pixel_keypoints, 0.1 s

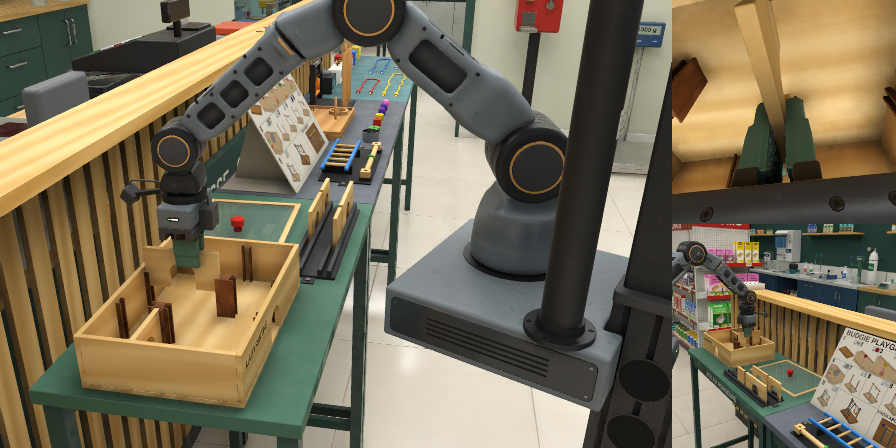R -233 53 1063, -1 91 41, 17 -40 90, 8. Base. Camera 600, 1 -91 -41

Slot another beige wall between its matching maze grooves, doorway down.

R349463509353571512357562505 B500500500
